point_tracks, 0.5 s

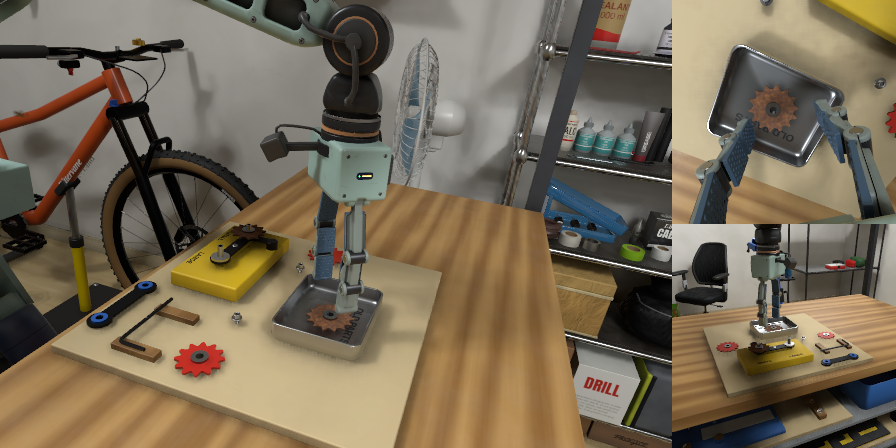R -2 70 593, -9 91 40, -37 -40 84, 69. Base. Camera 372, 10 -91 -41
0: (343.1, 188.4, 0.546)
1: (347.6, 298.0, 0.556)
2: (321.3, 262.1, 0.631)
base: (0.000, 0.000, 0.000)

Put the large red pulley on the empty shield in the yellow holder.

0: (339.6, 159.7, 0.649)
1: (345.3, 253.8, 0.658)
2: (319.8, 224.9, 0.738)
